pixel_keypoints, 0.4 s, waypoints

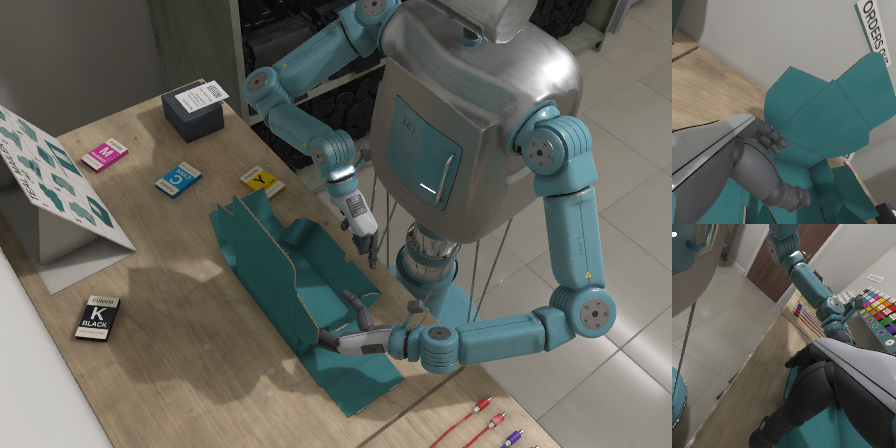R 48 45 1386, -6 63 77, 51 68 -52, 69, tips 15 -12 123, 16 101 125, 6 43 74. L -13 161 1251, -56 -57 60, 80 -56 22, 65, tips 15 -6 125, 21 -87 125, 4 -86 125. Base. Camera 1169, 5 -63 -77

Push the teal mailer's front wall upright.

R520494513504525513528572511t501501500i500504499m500500500 L528693506511607505473650506t500500500i500500499m494494500 B500500500
